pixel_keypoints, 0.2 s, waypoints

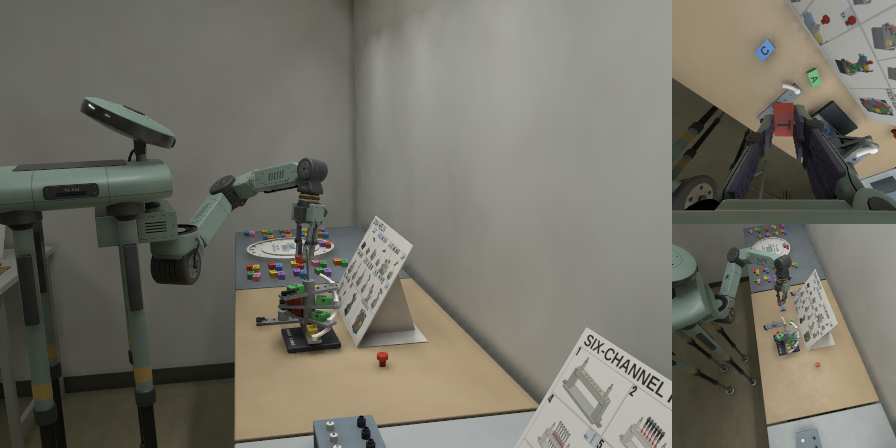R -96 86 1766, -11 99 3, 82 10 -57, 23. Base. Camera 1478, -2 -98 -20

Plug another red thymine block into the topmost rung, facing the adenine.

R479478466471539464476541470 B500500500
